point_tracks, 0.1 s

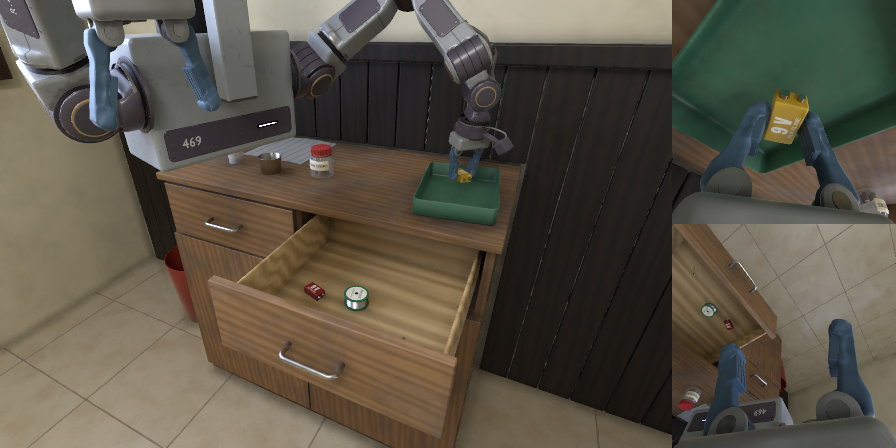R -148 -100 318, 2 87 48, -71 35 -61, 72. L 284 -118 853, -1 80 60, -97 14 -21, 24. Base. Camera 548, -2 -87 -48
0: (116.1, -75.6, 0.260)
1: (209.0, 95.6, 0.346)
2: (99.5, 113.6, 0.290)
10: (473.1, 119.2, 0.781)
11: (452.1, 171.8, 0.848)
12: (469.8, 169.5, 0.857)
base: (0.000, 0.000, 0.000)

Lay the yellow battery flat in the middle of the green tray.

10: (472.8, 124.1, 0.785)
11: (456.8, 175.5, 0.855)
12: (464.8, 174.4, 0.859)
